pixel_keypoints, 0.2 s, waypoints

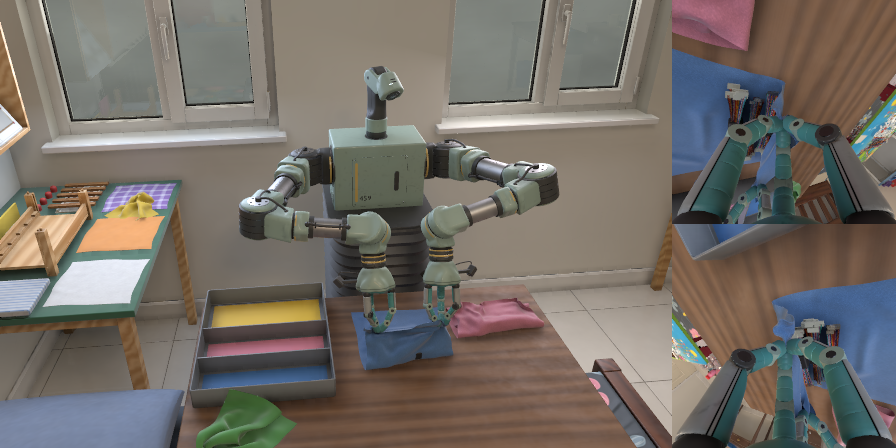R 104 251 1397, 8 99 10, 62 -13 78, 0, tips 0 -5 147, 9 6 146, -5 4 147. L 264 237 1413, 3 100 9, 79 3 -62, 1, tips 0 7 147, 6 -6 147, -9 -6 149. Base. Camera 973, -2 -88 -47

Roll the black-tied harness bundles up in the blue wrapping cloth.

R537578512533653501547646515t500526482i471482476m530481472 L601569513609639509598639509t500487493i485511490m519513487 B500500500
